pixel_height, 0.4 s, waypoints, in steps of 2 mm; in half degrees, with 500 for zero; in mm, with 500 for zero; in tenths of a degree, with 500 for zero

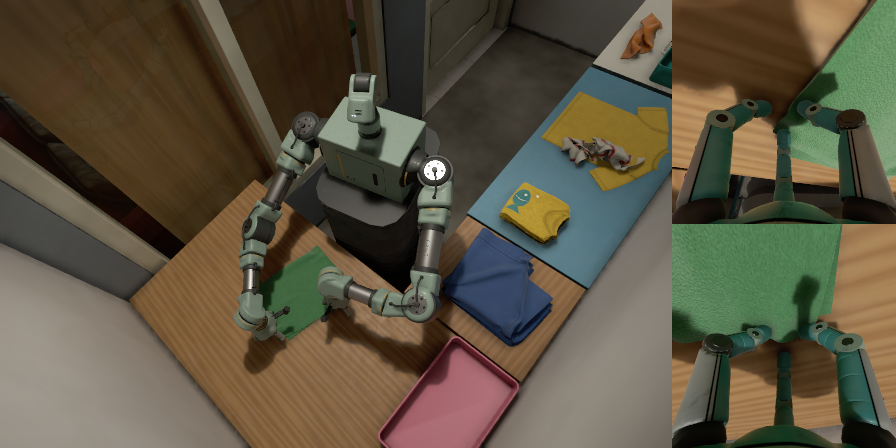R -452 1406 318, 1 100 0, -2 0 -100, 35, tips 0 -25 147, 24 13 147, -21 12 147. L -206 1404 406, 0 100 0, -100 0 -3, 36, tips 0 26 147, 22 -12 147, -22 -13 147. Base. Camera 2204, -14 88 45, 99 16 0

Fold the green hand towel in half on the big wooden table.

R272331398500500500484t500509500i493496500m508495500 L342303398500500499491t500499499i494504500m506503500 B500500500
